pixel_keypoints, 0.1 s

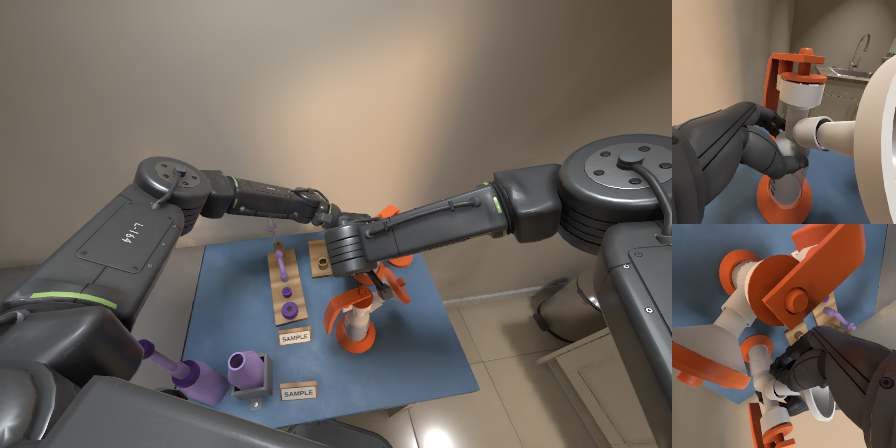R 65 78 579, 60 -10 80, -68 46 57, 0, tips 13 37 103, 21 40 105, 5 40 105, -8 35 51, -18 34 46. L 92 53 677, 51 85 14, -79 53 -31, 37, tips 22 -15 104, 22 -65 106, 5 -63 105, -8 -36 47, -18 -35 43. Base. Camera 658, 0 -65 -76

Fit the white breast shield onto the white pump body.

R495574512532550510525555510t500501500i500501500m500500499r500500499l500500500 L511468505528535507540523501t502454477i497525493m500522490r500501500l500500500 B500500500
